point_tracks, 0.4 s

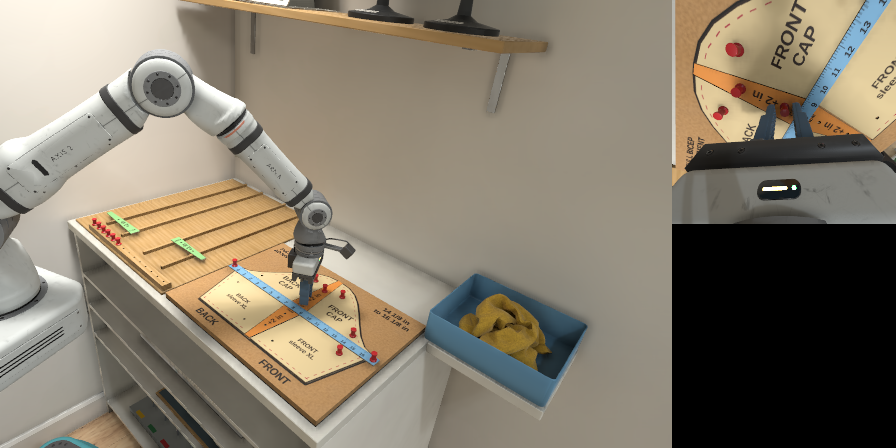R -71 168 1038, -10 89 45, -19 43 -88, 24. Base. Camera 665, 10 -89 -45
0: (308.5, 250.7, 0.984)
1: (307.2, 289.3, 1.057)
2: (302.5, 300.0, 1.019)
base: (0.000, 0.000, 0.000)

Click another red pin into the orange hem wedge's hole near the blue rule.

0: (288.3, 231.6, 0.980)
1: (288.4, 271.7, 1.054)
2: (283.0, 281.7, 1.015)
